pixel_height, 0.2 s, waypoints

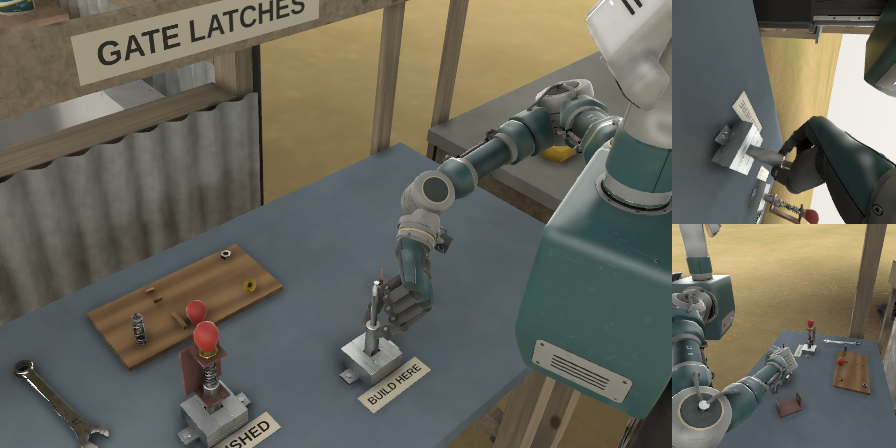R 97 749 716, -71 59 -39, 49 2 -87, 7, tips 16 30 124, 16 60 125, 6 45 63, -10 43 56, -22 41 51. Base. Camera 837, 3 61 79, 100 -5 0

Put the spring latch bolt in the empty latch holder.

R375326083500500500493t503530488i505473487m500500500r500499500l501499501 B500500500
